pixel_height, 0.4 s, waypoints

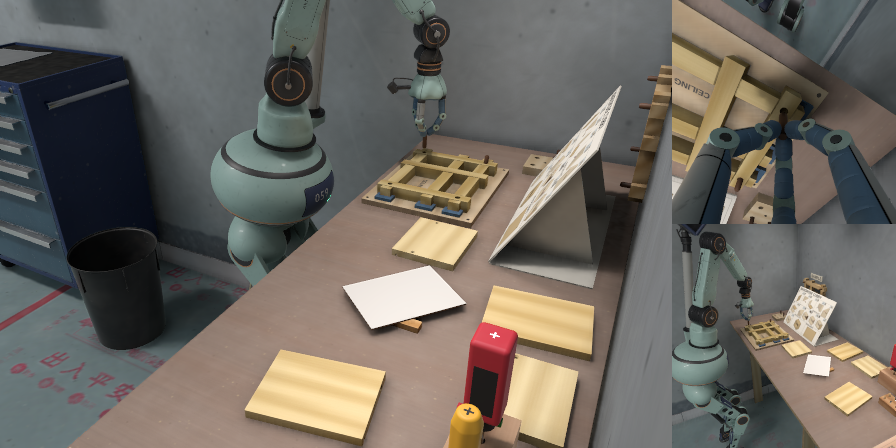R 224 516 1430, 0 100 0, 48 0 87, 5, tips 0 -12 146, 8 5 146, -9 5 146. Base. Camera 620, -1 48 87, 100 2 0

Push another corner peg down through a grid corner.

R424131098499500500495t500514492i482489487m518489487 B500501500
